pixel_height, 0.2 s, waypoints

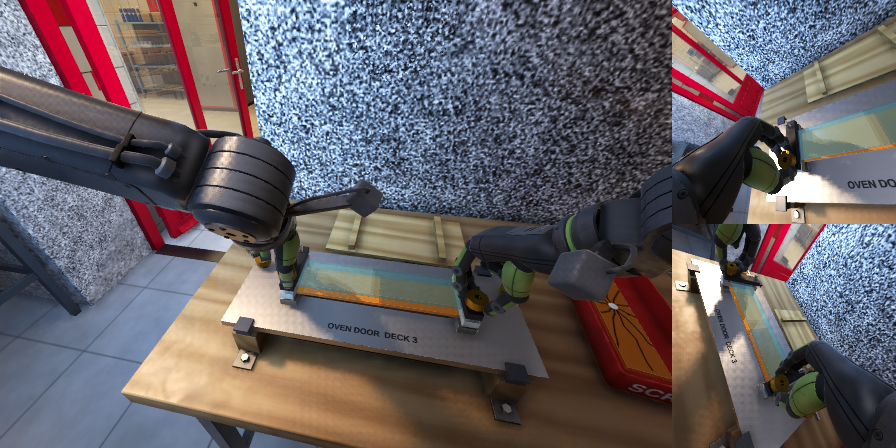R 193 299 236, 0 100 0, -46 0 89, 17, tips 13 31 124, 24 64 125, 6 62 125, -10 40 61, -21 39 55. L -74 300 285, -1 100 -1, 17 -1 -99, 18, tips 16 -30 124, 24 -63 125, 5 -62 125, -10 -40 61, -21 -40 55. Base. Camera 429, 0 59 80, 100 0 0

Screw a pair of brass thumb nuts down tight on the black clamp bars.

R477296131500547500485t506531487i497482493m499486494r500500497l500500498 L286270131500546499485t502469487i497516494m500513494r500500498l500500498
